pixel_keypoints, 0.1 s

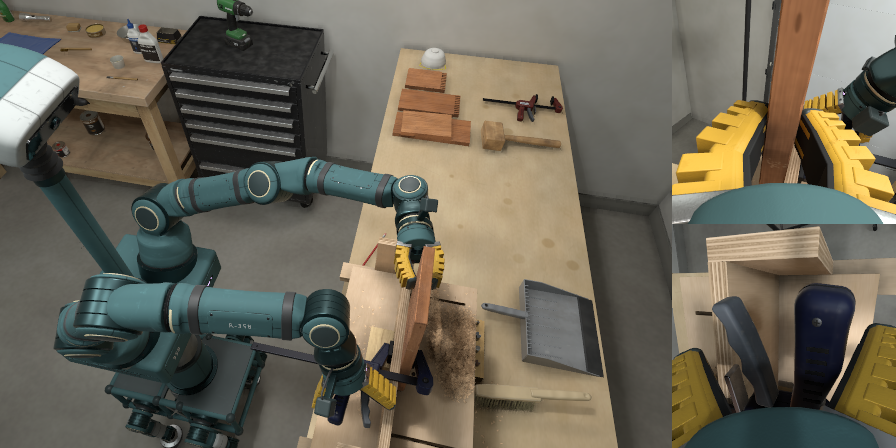R 34 306 764, 25 84 48, -96 14 25, 83. L 150 98 788, -1 78 -62, -100 -1 1, 18. Camera 2137, 0 -62 -78

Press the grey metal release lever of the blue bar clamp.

R502692500540764505498767496 L577501500575581500593581500
